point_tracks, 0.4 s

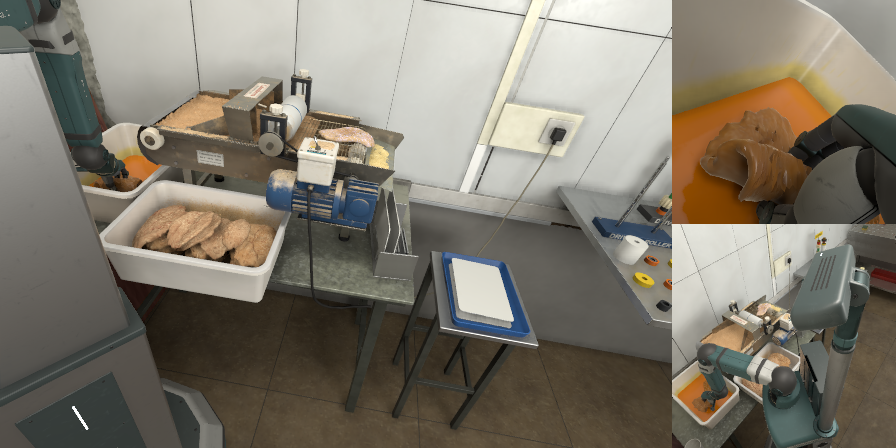R -678 -109 1139, -18 71 68, -8 -70 71, 13, tips 17 35 122, 21 62 124, 4 64 123. Base. Camera 1465, 12 -79 -60
0: (107.9, 156.1, 1.057)
1: (115.7, 191.6, 1.127)
2: (119.3, 184.9, 1.151)
3: (0.017, 0.035, 0.122)
4: (0.021, 0.062, 0.124)
5: (0.004, 0.064, 0.123)
base: (0.000, 0.000, 0.000)

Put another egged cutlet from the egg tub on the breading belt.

0: (107.7, 155.6, 1.058)
1: (116.0, 190.0, 1.132)
2: (118.2, 186.0, 1.146)
3: (0.017, 0.043, 0.120)
4: (0.021, 0.056, 0.122)
5: (0.004, 0.060, 0.123)
